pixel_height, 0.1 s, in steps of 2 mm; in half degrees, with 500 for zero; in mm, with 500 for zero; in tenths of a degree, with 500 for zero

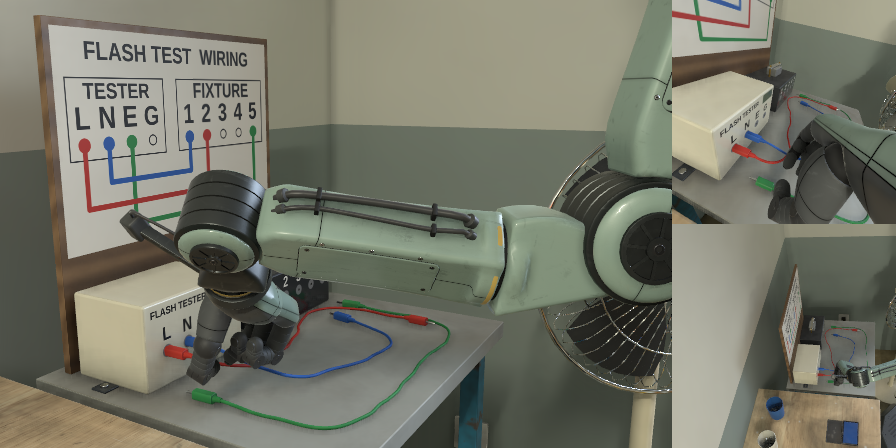R -132 312 706, -34 92 18, 47 0 88, 8, tips 22 37 129, 23 76 131, 8 52 89, -14 48 79. Base. Camera 1234, 0 20 98, 100 0 0

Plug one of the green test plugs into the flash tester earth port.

R219390449496500492500t500500500i500500500m500500500r500500500 B500500500
